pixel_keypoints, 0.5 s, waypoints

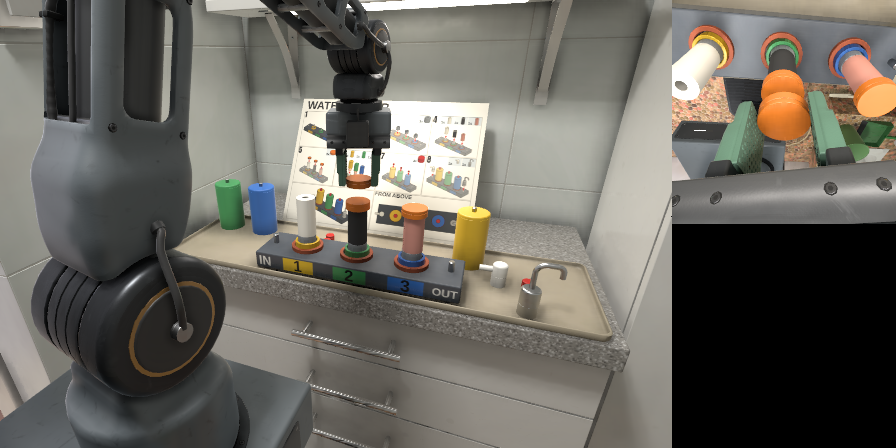R 37 -77 623, 2 92 40, 99 2 -10, 40. Camera 364, -2 -91 -40

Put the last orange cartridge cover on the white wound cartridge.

R466317554454427550485428551
